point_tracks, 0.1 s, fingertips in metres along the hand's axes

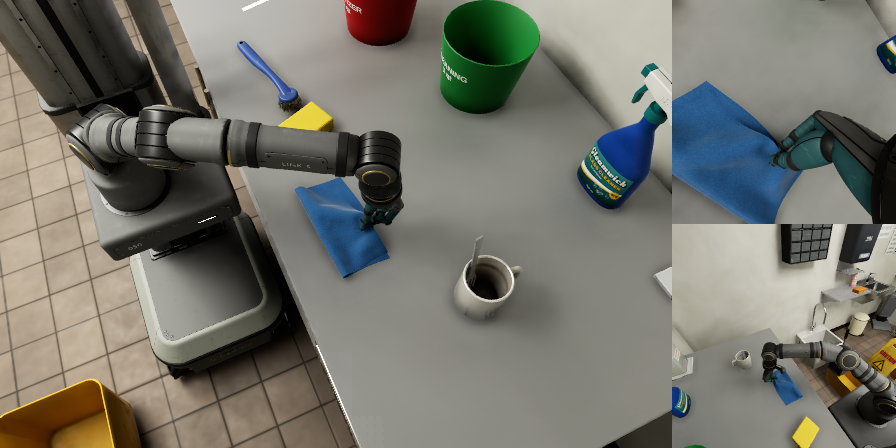R 57 1 920, -44 60 67, 80 -8 59, 0, tips 13 33 106, 14 44 106, 5 37 59. Camera 842, -2 -48 -88
0: (401.9, 180.0, 0.839)
1: (362.6, 224.2, 0.914)
2: (371.1, 223.3, 0.926)
3 thumb: (0.013, 0.033, 0.106)
4 index: (0.014, 0.044, 0.106)
5 middle: (0.005, 0.037, 0.059)

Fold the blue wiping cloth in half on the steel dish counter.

0: (402.6, 184.5, 0.846)
1: (364.5, 228.0, 0.922)
2: (373.0, 227.0, 0.933)
3 thumb: (0.013, 0.039, 0.105)
4 index: (0.015, 0.039, 0.104)
